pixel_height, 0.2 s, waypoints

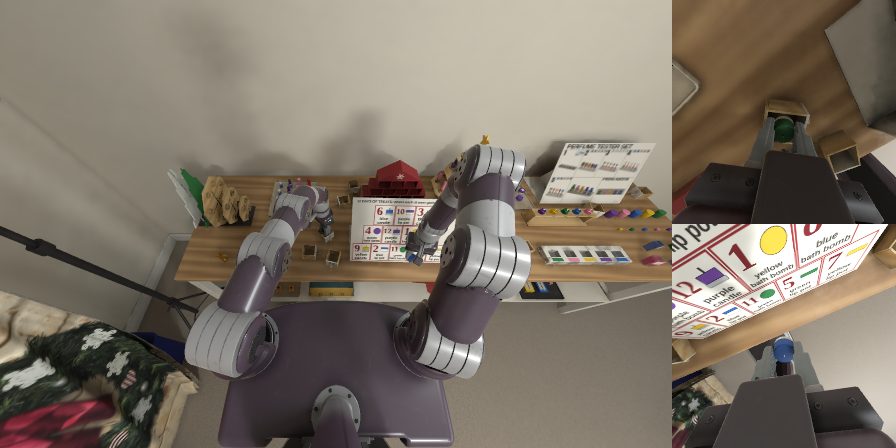R 288 771 358, 0 100 0, 97 0 -25, 28. L -52 883 541, 7 99 -9, 66 -11 -75, 28. Base. Head 0 57. Camera 937, 0 84 54, 100 0 0

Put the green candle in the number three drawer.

R412255165500499499472 L324228053500500500472 B500500500 E502500
